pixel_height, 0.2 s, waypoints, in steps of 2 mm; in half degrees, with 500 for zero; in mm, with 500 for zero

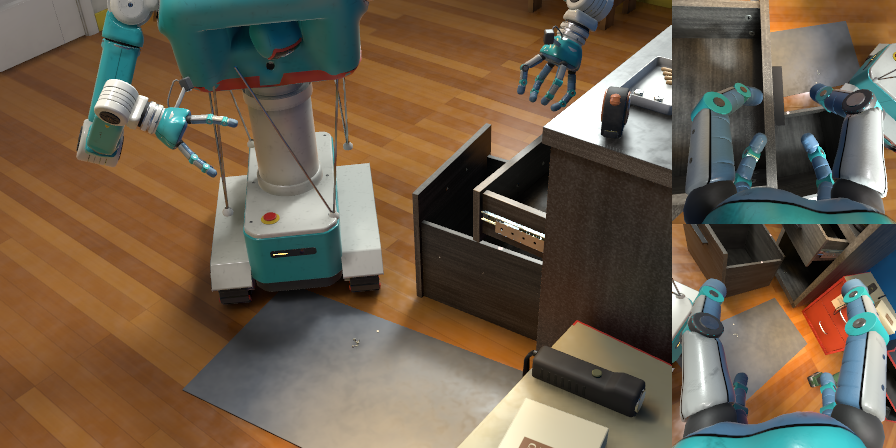R -309 881 1444, 85 52 -4, -15 18 -97, 126, tips 0 -73 123, 72 0 123, 0 72 123, -72 0 123. L 337 885 1544, -50 76 -41, -86 -51 11, 63, tips 0 41 123, 36 0 122, 0 -36 122, -36 0 122. Camera 1508, -5 60 80, 100 9 0

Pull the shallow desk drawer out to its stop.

R219146314 L550107296507504500510t500503500i507500500m500493500r493500500
